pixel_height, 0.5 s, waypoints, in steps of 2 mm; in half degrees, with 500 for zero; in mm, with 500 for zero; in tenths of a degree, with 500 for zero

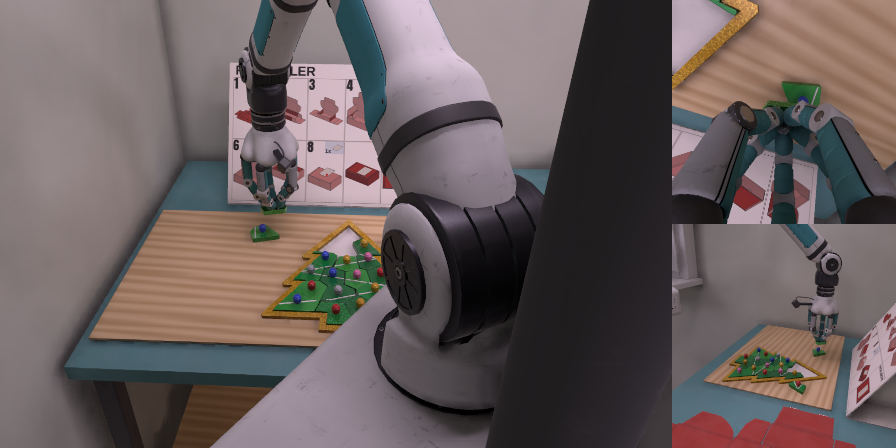R -118 541 918, 0 100 0, -83 0 57, 10, tips 0 -13 147, 12 -4 147, 8 10 147, -8 10 147, -12 -4 147. Base. Camera 1412, 0 55 84, 100 0 0

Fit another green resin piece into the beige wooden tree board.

R299204435500593499490t500504499i494502497m497495497r504495497l506502497 B500500500
